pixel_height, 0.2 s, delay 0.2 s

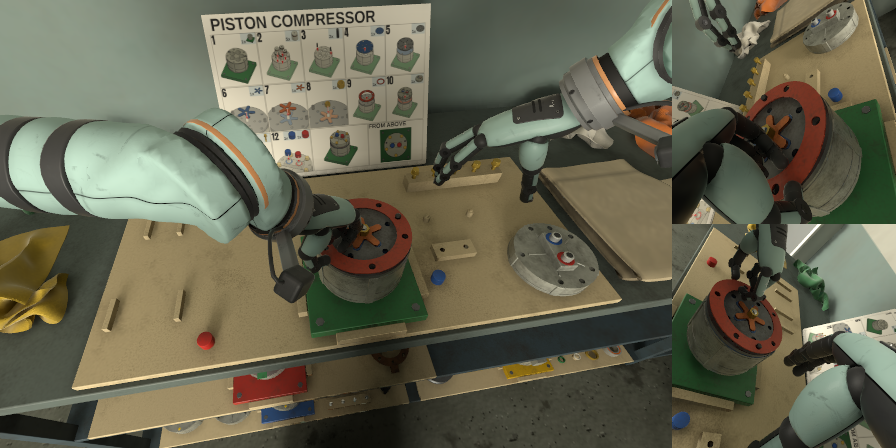R 177 261 270, 0 100 0, -95 0 32, 81, tips 13 -11 103, 18 89 104, 3 90 105. L -2 326 210, 2 100 -5, -71 -2 -70, 7, tips 14 -25 91, 15 -51 91, 5 -38 55. Base. Head -1 37. Camera 460, 0 78 63, 100 0 0

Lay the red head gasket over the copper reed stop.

R514202163500543500496t500505501i500495501m500495500 L333256134500500500502t500502500i500499500m500500500 B500500500
